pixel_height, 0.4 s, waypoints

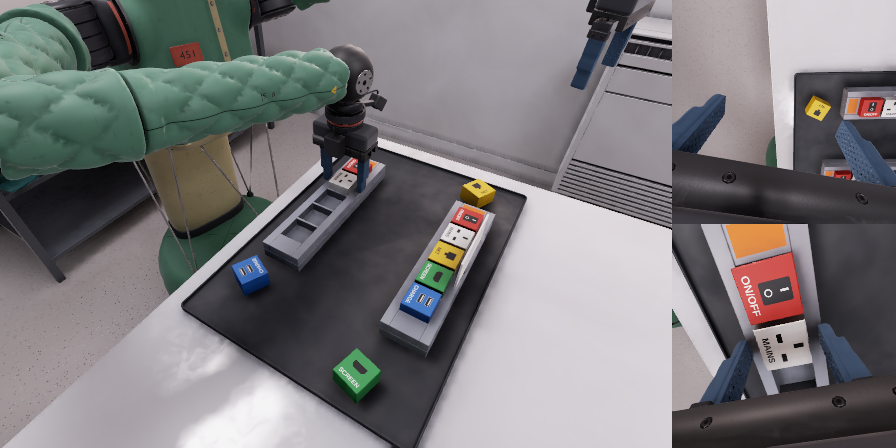R 13 481 623, 0 100 0, 84 0 -54, 66. L 415 270 632, 0 100 0, -72 0 -69, 110. Camera 538, 0 70 72, 100 1 0

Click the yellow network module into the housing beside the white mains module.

R349167083500502500499 L596068268500500500500
